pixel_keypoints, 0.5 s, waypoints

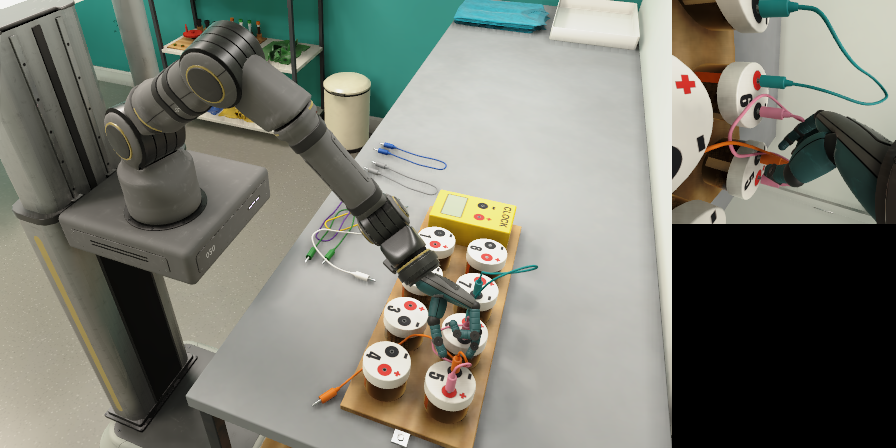R 173 183 763, -2 99 -11, 99 0 -16, 14, tips 13 21 105, 12 59 105, 6 36 62. Base. Camera 730, -1 -78 -63

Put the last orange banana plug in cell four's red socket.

R618424504609545504630545505t500500500i500498500m500500500
